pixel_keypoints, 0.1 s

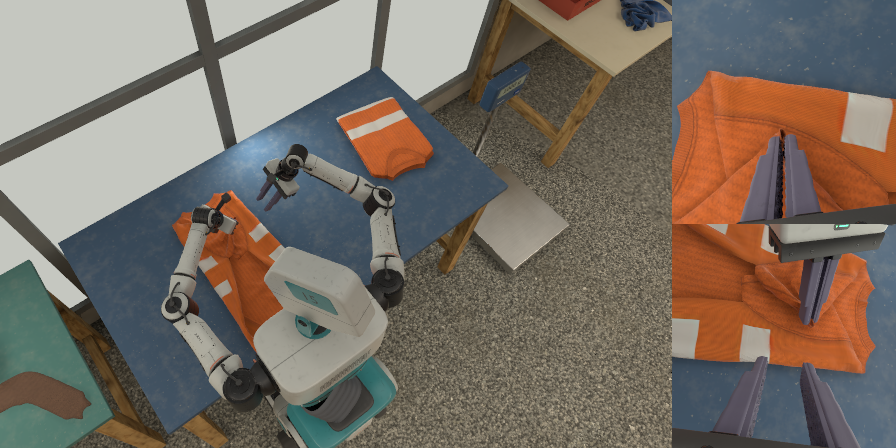R -249 -75 1801, -49 53 70, -59 -79 18, 36. L -376 -7 1874, 14 5 99, 88 46 -15, 4. Base. Camera 1684, 3 -49 -87

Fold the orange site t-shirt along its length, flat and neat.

R442437500 L385492503402498502393491503
